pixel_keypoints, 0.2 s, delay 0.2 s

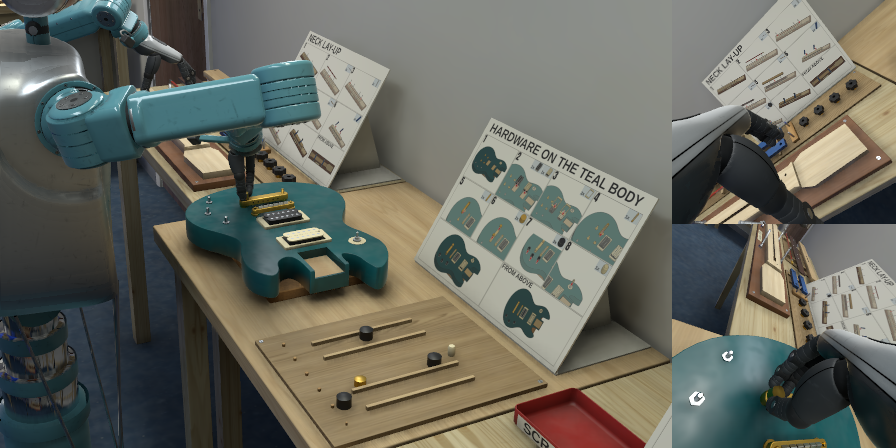R -180 -63 1745, -2 91 41, 6 -41 91, 8, tips 15 35 123, 24 58 125, 6 59 125. L -373 -288 1986, -1 91 41, -85 21 -49, 96, tips 15 12 123, 21 -106 124, 4 -106 125. Base. Camera 1612, 1 -91 -41

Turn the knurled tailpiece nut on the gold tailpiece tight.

R406362500403452504411448496t502511496i498492497m500495498 L328225500 B500500500
